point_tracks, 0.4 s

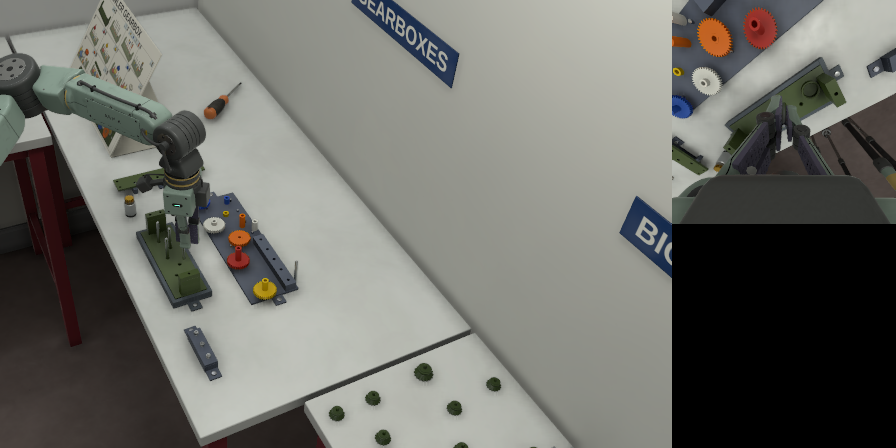R -293 27 1487, -8 74 67, -10 66 -74, 4. Base. Camera 1921, 9 -75 -66
0: (182.2, 189.9, 1.407)
1: (186.9, 232.9, 1.496)
2: (183.8, 241.3, 1.478)
base: (0.000, 0.000, 0.000)

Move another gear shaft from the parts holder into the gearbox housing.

0: (177.4, 193.4, 1.414)
1: (181.6, 236.9, 1.501)
2: (179.0, 243.8, 1.486)
